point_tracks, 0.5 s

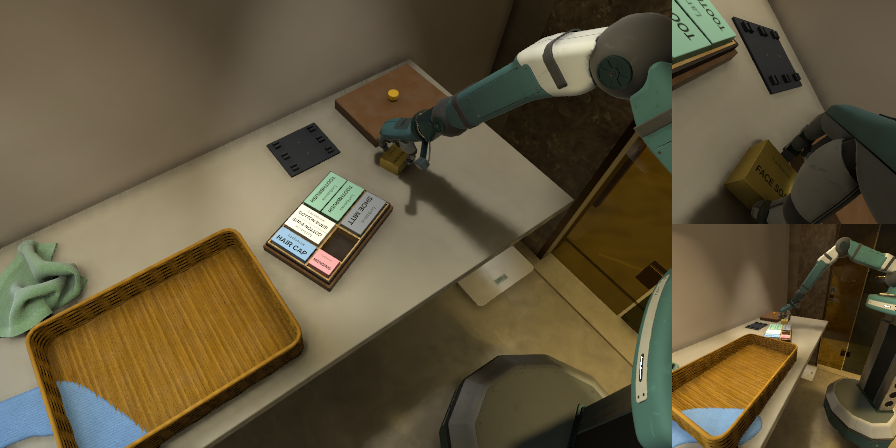R 143 -165 1124, 11 41 91, -79 -51 33, 30, tips 15 15 124, 15 77 125, 6 44 66. Base. Camera 1704, 0 -55 -84
0: (395.9, 122.1, 1.015)
1: (404.6, 157.6, 1.115)
2: (386.8, 147.7, 1.132)
3: (0.015, 0.015, 0.124)
4: (0.015, 0.077, 0.125)
5: (0.006, 0.044, 0.066)
base: (0.000, 0.000, 0.000)

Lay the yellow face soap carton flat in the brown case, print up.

0: (412.7, 112.6, 1.031)
1: (399.8, 157.5, 1.115)
2: (393.3, 146.8, 1.133)
3: (0.016, 0.021, 0.124)
4: (0.015, 0.072, 0.125)
